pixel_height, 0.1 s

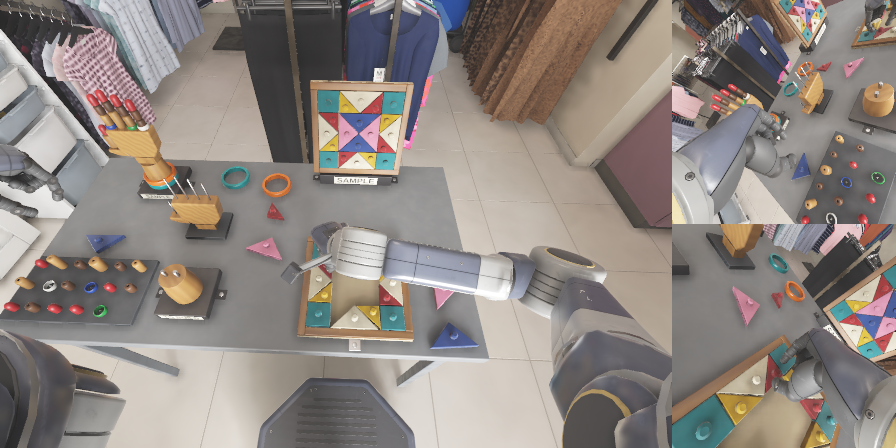R -22 573 305, 0 100 0, -39 0 92, 14, tips 15 27 124, 15 68 125, 7 43 71, -10 40 64, -22 39 57. L -513 396 323, 0 100 0, -60 0 -80, 14, tips 15 -27 124, 15 -68 125, 7 -44 74, -10 -40 66, -21 -39 59. Base. Head 2 55. Camera 617, 0 82 57, 100 0 0

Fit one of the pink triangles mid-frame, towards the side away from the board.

R318252065500504500501t500499500i500499500m499500502r500500501l501500501 L041202221t500500500i500500500m500500500r500500500l500500500 B500500500
